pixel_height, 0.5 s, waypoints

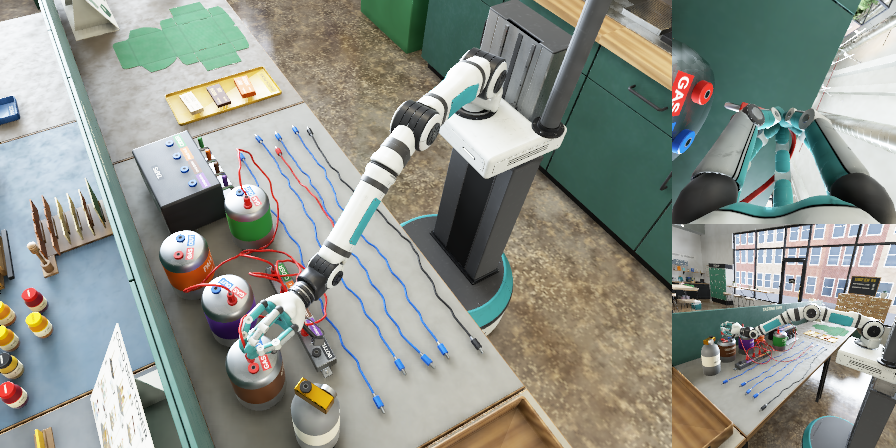R -184 1020 490, -62 0 -79, -37 -88 29, 10, tips 0 -12 147, 4 -2 144, 9 8 147, -10 10 147, -14 -2 146. Base. Camera 1285, 0 78 63, 100 0 0

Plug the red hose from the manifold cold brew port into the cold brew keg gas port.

R251353245500500500490t500505497i500501500m494495496r506496497l505500498 B500500500
